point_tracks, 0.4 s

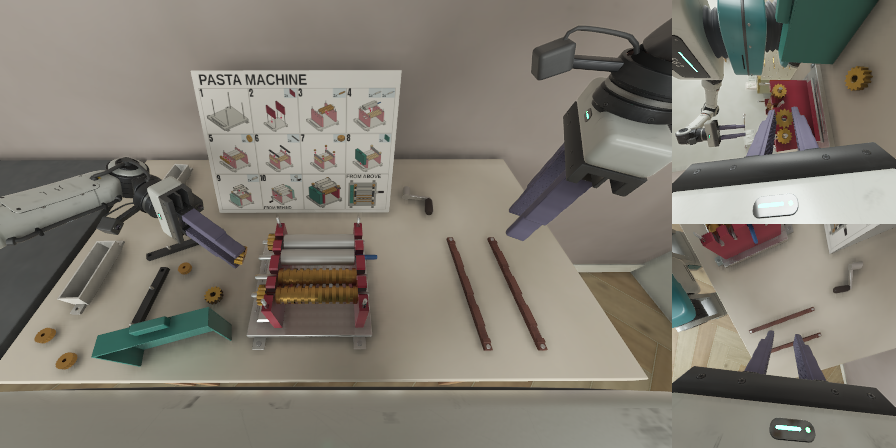R 270 -7 350, 0 60 80, 48 -71 53, 37. L -185 57 440, 82 56 -9, -32 58 75, 29. Base. Head 0 53. Camera 493, 0 -60 -80
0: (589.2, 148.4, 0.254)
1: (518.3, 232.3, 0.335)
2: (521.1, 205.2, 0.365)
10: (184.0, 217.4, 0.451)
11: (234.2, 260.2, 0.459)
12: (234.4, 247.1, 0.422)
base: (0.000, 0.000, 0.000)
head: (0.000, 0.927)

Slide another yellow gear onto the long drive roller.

0: (589.1, 148.2, 0.254)
1: (518.3, 232.2, 0.335)
2: (521.1, 205.0, 0.365)
10: (195.5, 234.5, 0.480)
11: (246.0, 259.5, 0.458)
12: (242.8, 254.4, 0.442)
head: (-0.002, 0.926)
